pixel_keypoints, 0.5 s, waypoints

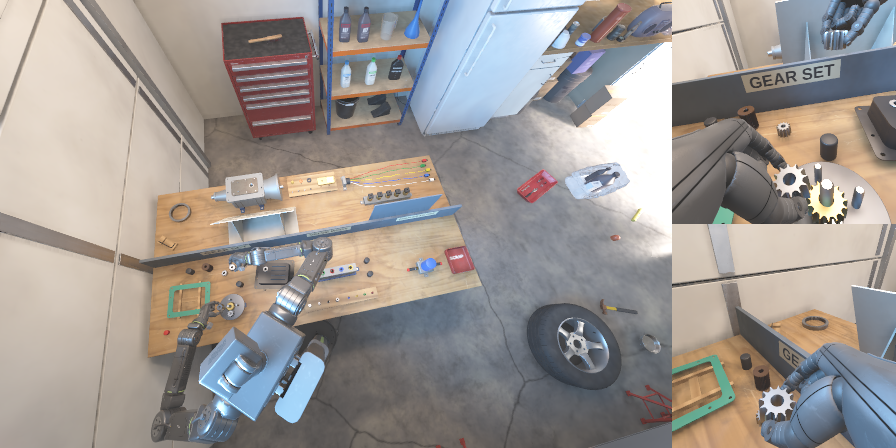R -513 215 1233, -49 71 50, -72 -66 23, 15, tips 12 20 104, 12 58 105, 6 37 53, -9 36 47, -19 35 43. L -583 418 1242, 43 12 90, 44 84 -32, 15, tips 13 -19 104, 12 -56 105, 6 -38 53, -8 -36 47, -18 -35 43. Base. Camera 1447, 4 -37 -93

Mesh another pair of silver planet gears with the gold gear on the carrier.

R404539500398565501396561498t501514496i502486496m500500500r500500500l500500500 L362630501385625503384619499t501486497i502514496m500500501r500500500l501501501 B500500500
